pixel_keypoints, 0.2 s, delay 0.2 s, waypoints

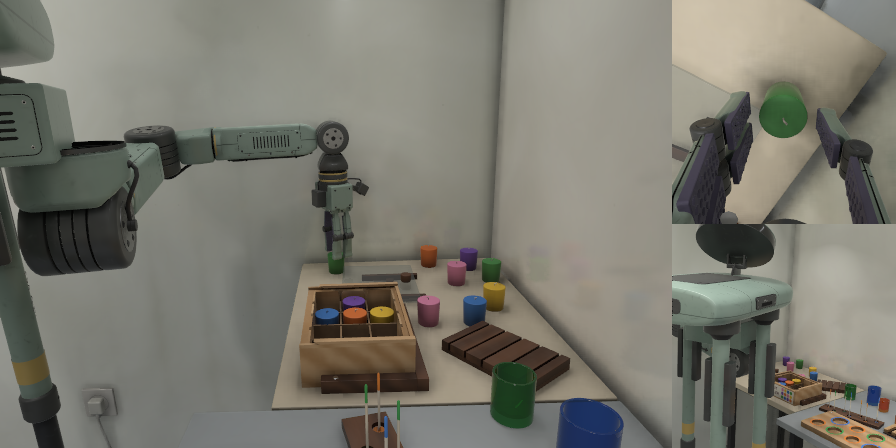R -1 52 1054, 4 96 26, -46 -22 86, 51. Base. Camera 386, -4 -96 -26

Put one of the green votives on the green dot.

R497458501504540509494531493 B500500500
